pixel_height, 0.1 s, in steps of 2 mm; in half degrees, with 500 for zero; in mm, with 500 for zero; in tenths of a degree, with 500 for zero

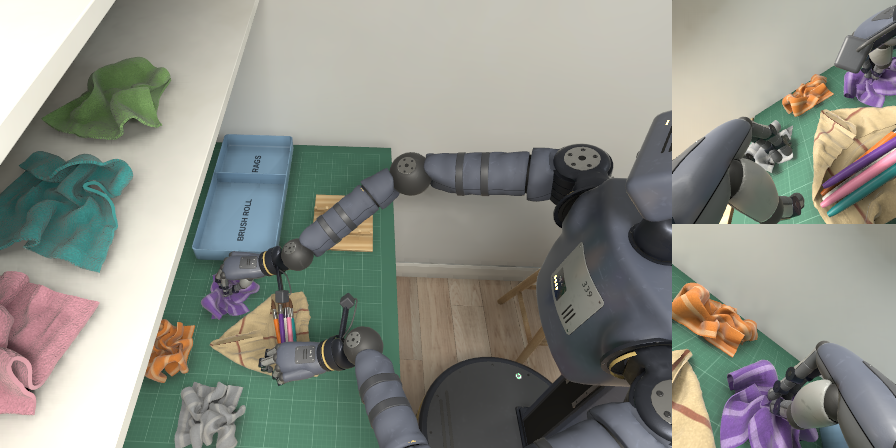R -265 1010 610, -44 90 0, -90 -44 1, 0, tips 15 37 125, 24 47 125, 6 50 127, -10 42 56, -22 42 51. L -108 976 403, -31 95 8, 95 31 4, 45, tips 14 -17 124, 24 -77 125, 7 -77 125, -10 -41 66, -22 -39 60. Base. Camera 1840, 0 78 63, 100 0 0

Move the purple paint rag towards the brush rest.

R226288416t501513496i498496499m500493496r500500500l500500500 L284365432500500500499t500500500i500500500m500500500l501500500 B500500500
